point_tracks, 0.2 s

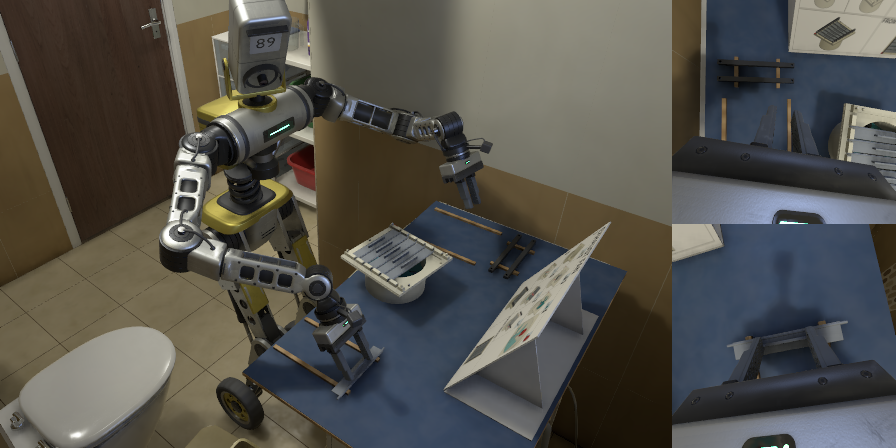R 47 303 1189, 41 88 25, -61 47 -64, 59. L 358 -58 1445, 34 92 19, -76 38 -52, 22. Base. Camera 1810, -1 -81 -58
0: (334.1, 317.0, 1.158)
1: (367.2, 352.2, 1.214)
2: (345.8, 375.3, 1.163)
10: (457.8, 157.6, 1.422)
11: (466.3, 203.7, 1.434)
12: (476.3, 197.9, 1.456)
base: (0.000, 0.000, 0.000)

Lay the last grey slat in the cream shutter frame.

0: (335.0, 305.7, 1.143)
1: (368.0, 342.3, 1.198)
2: (347.5, 364.1, 1.150)
10: (457.7, 157.6, 1.423)
11: (466.1, 203.7, 1.434)
12: (476.2, 197.9, 1.456)
